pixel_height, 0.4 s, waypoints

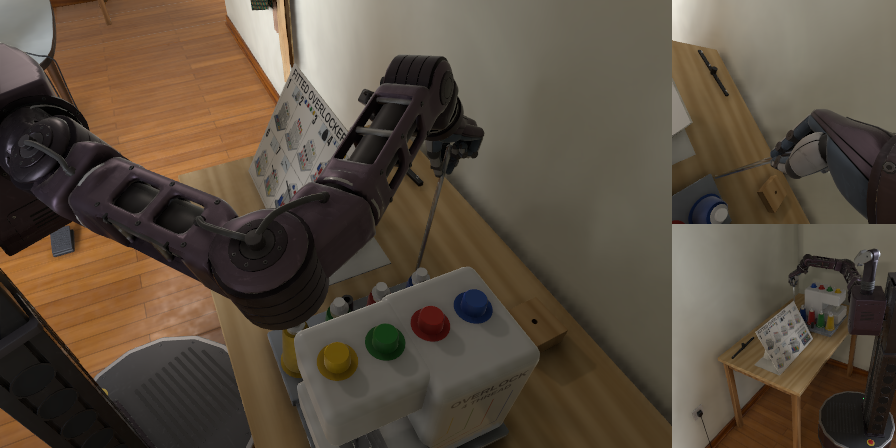R 148 444 545, 4 100 -3, 68 0 73, 0, tips 13 31 104, 19 38 104, 6 45 106, -8 34 51, -18 34 46. Base. Camera 769, -2 72 70, 100 2 0

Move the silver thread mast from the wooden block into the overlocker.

R422161334500502500500t499505498i500500500m500495498r500500500l501500500
